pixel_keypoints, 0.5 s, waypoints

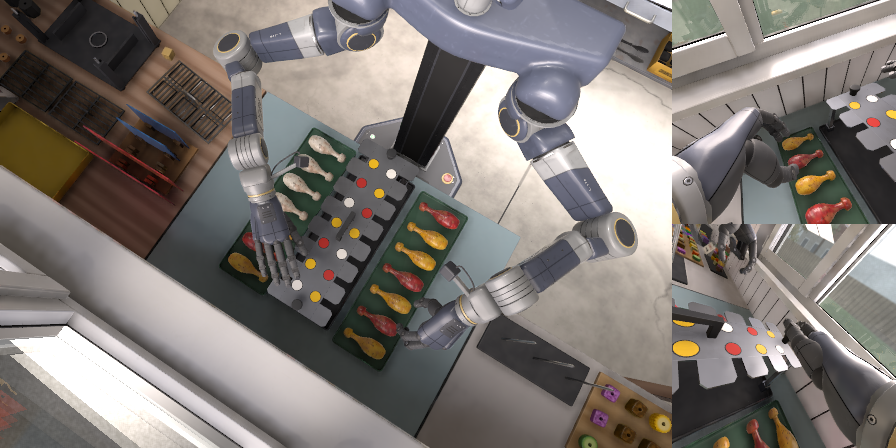R -115 52 970, 12 56 82, 24 79 -57, 30, tips 55 104 74, 27 143 97, 4 153 102, -18 145 98, -40 122 85. L 160 198 891, -34 -1 94, 53 -83 18, 45, tips 15 -17 124, 24 -77 125, 6 -76 125, -10 -41 66, -22 -40 59. Base. Camera 1135, 0 -22 -98

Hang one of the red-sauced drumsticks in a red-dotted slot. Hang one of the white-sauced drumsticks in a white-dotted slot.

R437433483444463489443487498t500500500m500500500r500500500l500500500 L607658501580619500567655502t500501500i500500500m500501500r500500499l500500499 B499500500
